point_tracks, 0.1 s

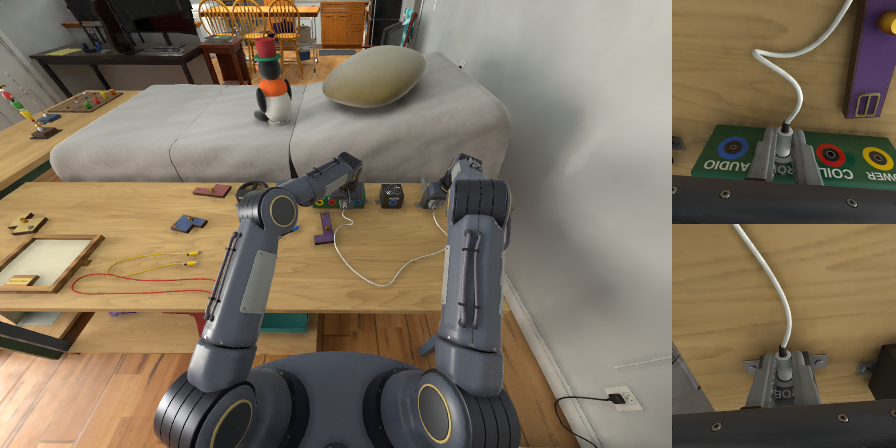R 380 -74 866, -1 42 91, -100 -1 0, 14. L 35 -75 867, 0 43 91, -100 -1 0, 14. Base. Head 0 49. Camera 645, 0 -66 -75
0: (447.6, 186.3, 0.757)
1: (437.6, 204.0, 0.866)
2: (428.9, 203.9, 0.866)
10: (345.4, 185.7, 0.758)
11: (339.6, 203.5, 0.867)
12: (348.3, 203.6, 0.867)
base: (0.000, 0.000, 0.000)
head: (0.001, 0.851)

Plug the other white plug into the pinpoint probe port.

0: (447.7, 186.3, 0.757)
1: (440.5, 204.1, 0.866)
2: (426.1, 203.9, 0.866)
10: (345.3, 185.7, 0.759)
11: (336.7, 203.5, 0.867)
12: (351.0, 203.6, 0.867)
base: (0.001, 0.000, 0.000)
